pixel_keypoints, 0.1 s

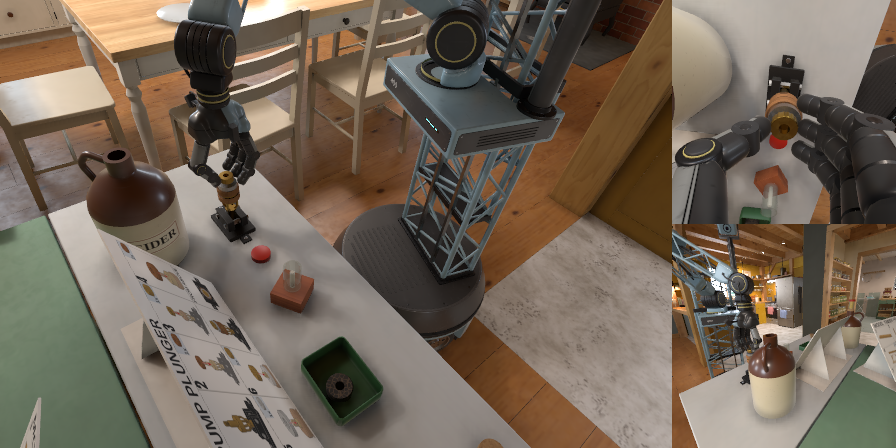R -243 -112 924, -7 69 72, 73 -46 51, 28, tips 0 -26 176, 30 22 178, 0 25 179, -30 21 178. Camera 767, 7 -69 -72

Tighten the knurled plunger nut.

R382353501383424509397420493t500524490i500490496m500484495r500489496
